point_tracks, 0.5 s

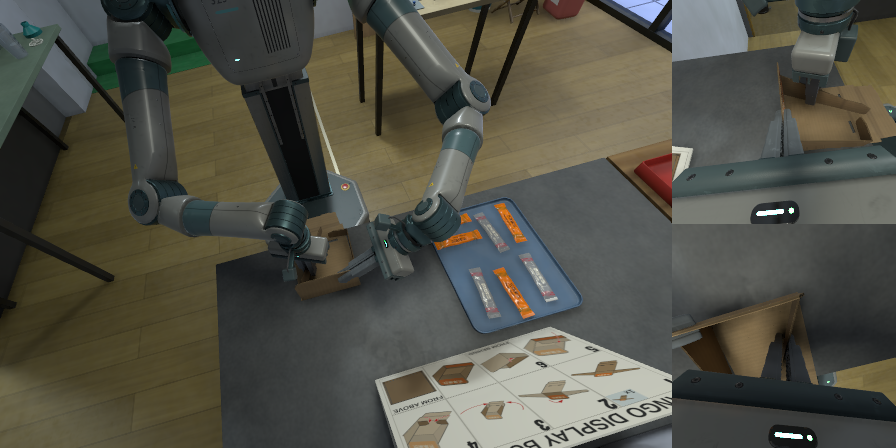R -69 123 805, 10 49 87, -98 -11 17, 7. L 19 124 711, -66 52 54, -24 -83 50, 2. Base. Camera 763, -11 -52 -85
0: (300.1, 250.4, 0.701)
1: (314.0, 269.6, 0.802)
2: (304.2, 268.2, 0.807)
10: (380.9, 251.6, 0.646)
11: (342.0, 271.0, 0.717)
12: (344.3, 279.4, 0.706)
base: (0.000, 0.000, 0.000)

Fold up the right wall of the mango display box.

0: (286.4, 251.4, 0.707)
1: (302.2, 268.8, 0.810)
2: (291.9, 271.6, 0.809)
10: (380.4, 251.5, 0.646)
11: (342.2, 271.4, 0.718)
12: (344.4, 279.2, 0.707)
